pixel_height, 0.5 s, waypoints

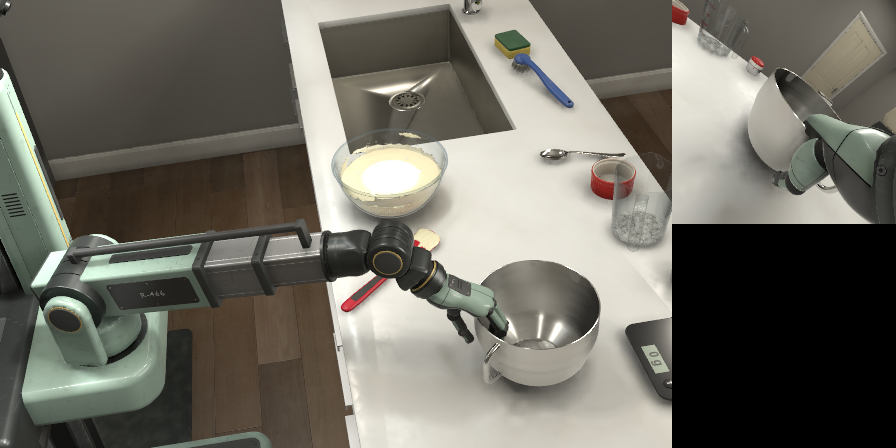R 138 1077 977, 12 98 -12, 98 -14 -14, 18, tips 16 33 124, 22 65 125, 3 67 124, -13 71 120. Camera 1150, -6 64 77, 100 9 0

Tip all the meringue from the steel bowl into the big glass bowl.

R477321108502500500544t499475500i500522500m501522501r500526502
